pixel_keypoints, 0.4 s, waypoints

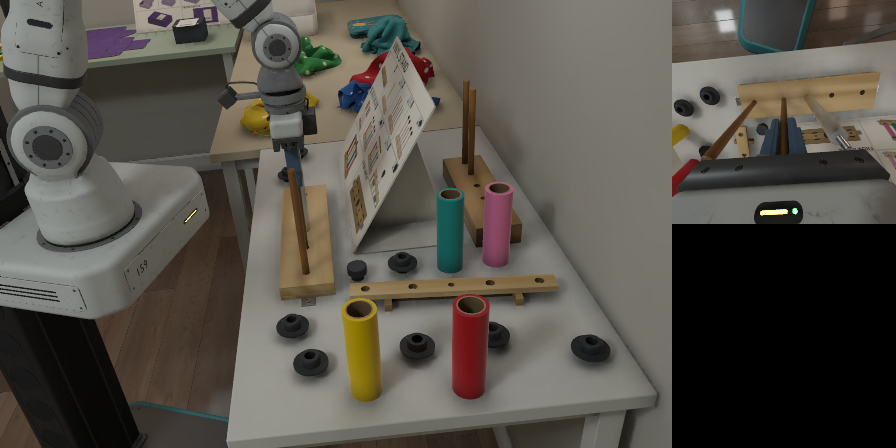R -67 -78 1004, 9 84 53, -5 -53 85, 11. Camera 623, -9 -85 -53

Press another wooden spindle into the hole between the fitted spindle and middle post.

R450336506460442511460433501
